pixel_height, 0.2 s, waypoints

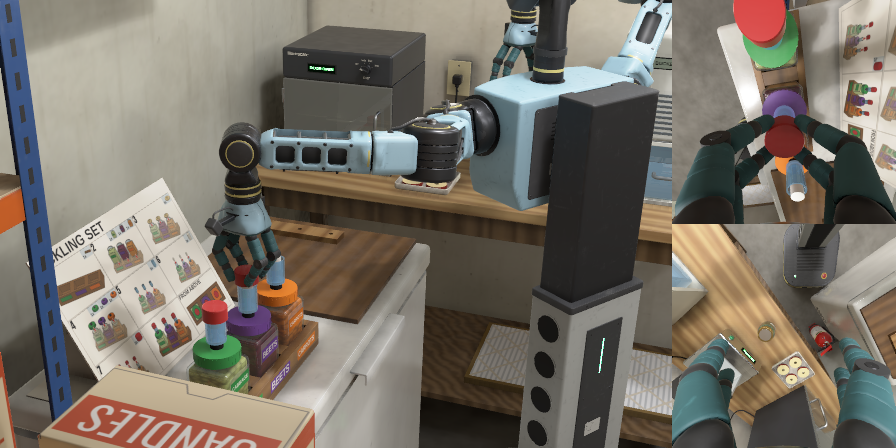R 439 547 2163, 0 100 0, -83 0 -56, 112, tips 19 -66 131, 19 66 131, -19 66 131, -19 -66 131. L -149 683 1380, 0 100 0, -85 0 53, 19, tips 19 18 130, 19 -17 130, -19 -17 130, -19 17 130. Base. Camera 905, 0 40 92, 100 0 0

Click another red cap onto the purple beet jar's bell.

R518076358500500500500 L246279209500500500485t499492498i502514495m502512496r502488496 B500500500
